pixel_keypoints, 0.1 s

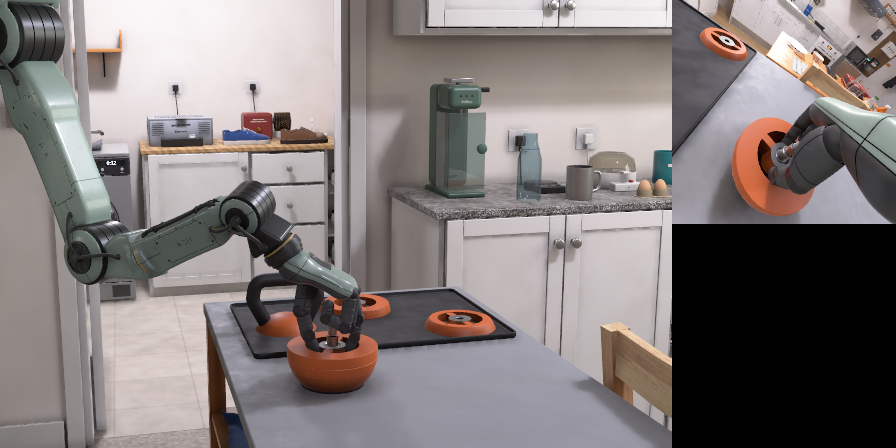R -8 193 1474, 3 98 19, 100 -4 4, 22, tips 20 29 149, 19 86 150, 8 54 75, -14 52 68. Camera 529, 0 -98 -18

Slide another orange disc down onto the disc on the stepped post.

R491569501478677500507675500t500500500i500499500m500499501r500500500
